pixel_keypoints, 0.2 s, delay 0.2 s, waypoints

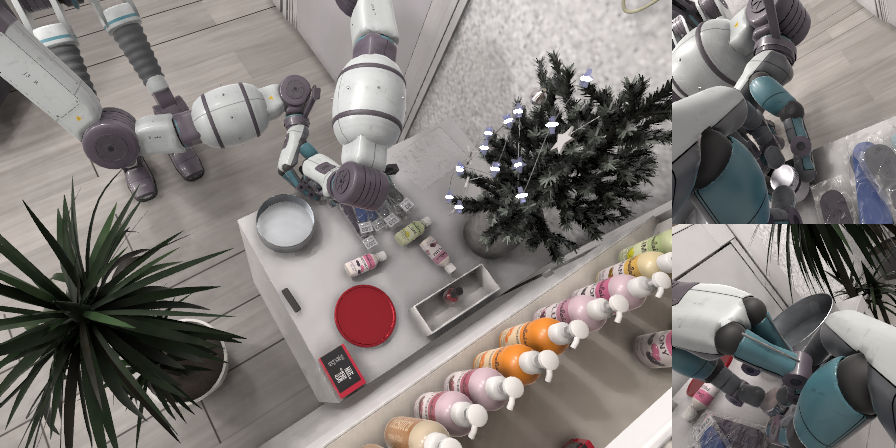R -40 -85 1034, 62 77 17, -69 64 -33, 8, tips 22 38 153, 24 77 154, 9 56 79. L -38 -79 1023, -11 39 91, 65 72 -23, 10, tips 25 -37 133, 27 -79 135, 9 -55 79. Camera 932, 11 -39 -91

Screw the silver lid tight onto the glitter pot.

R453392501486445500480452502t502529489i505472489m500500501 L488414502485456502482447501t501484493i502515493m500500500
